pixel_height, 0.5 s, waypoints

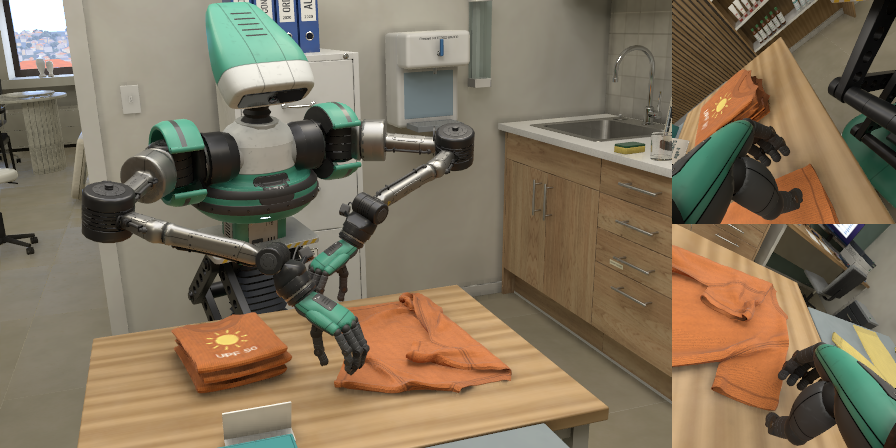R -20 591 1134, 3 100 -1, 94 -3 -35, 44, tips 15 17 124, 21 76 125, 4 76 125, -12 77 122, -28 79 109. L -44 593 1435, 1 100 2, 93 -2 38, 43, tips 15 -18 125, 21 -76 125, 4 -76 125, -13 -77 121, -28 -78 109. Base. Camera 641, -1 28 96, 100 4 0

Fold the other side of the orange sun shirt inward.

R339376015498500494501t500500500i500500500m500500500r500500500l500500500 L326312013501503497501t500500500i500500500m500500500r500500500l500500500 B500500500
